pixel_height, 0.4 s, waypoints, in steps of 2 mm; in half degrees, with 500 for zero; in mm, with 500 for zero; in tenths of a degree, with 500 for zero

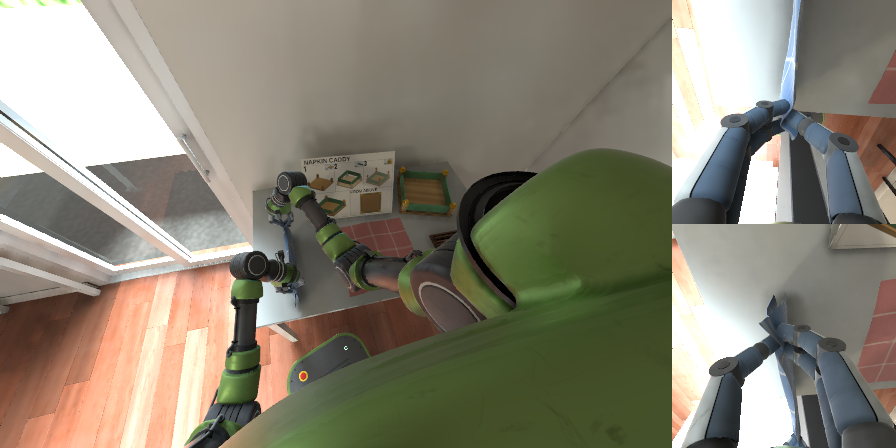R -208 765 495, 2 100 0, 98 -2 19, 0, tips 0 -11 145, 12 1 146, -12 0 146. L -156 766 235, -1 100 0, 98 1 19, 0, tips 0 10 145, 12 -2 146, -12 -2 145. Base. Camera 1726, 0 84 54, 100 0 0

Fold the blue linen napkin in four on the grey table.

R281223481500500500500t500516493i500487494m500488494 L287287480500500500500t500485493i500512494m500510495 B500500500
